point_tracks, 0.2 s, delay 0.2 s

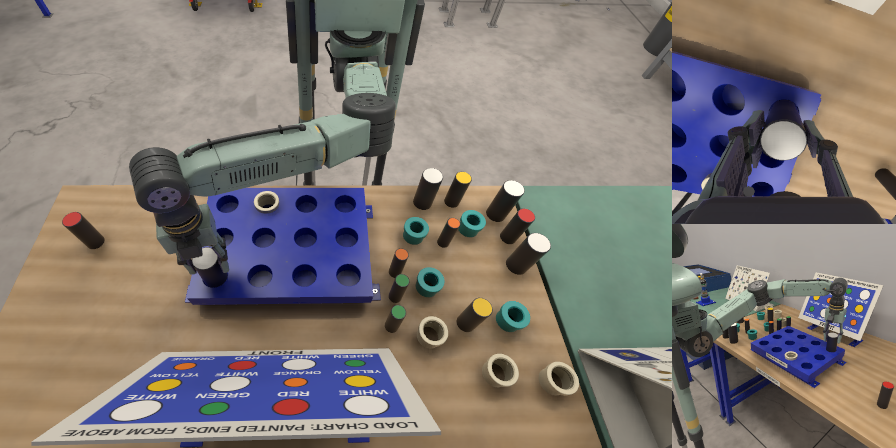R -253 75 711, -3 55 83, -96 22 -18, 49. Base. Camera 770, 3 -54 -84
0: (186.8, 228.3, 0.611)
1: (224.0, 257.3, 0.717)
2: (187.8, 265.8, 0.705)
base: (0.000, 0.000, 0.000)

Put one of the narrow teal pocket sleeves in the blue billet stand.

0: (184.7, 223.6, 0.600)
1: (229.4, 252.2, 0.708)
2: (179.0, 263.8, 0.691)
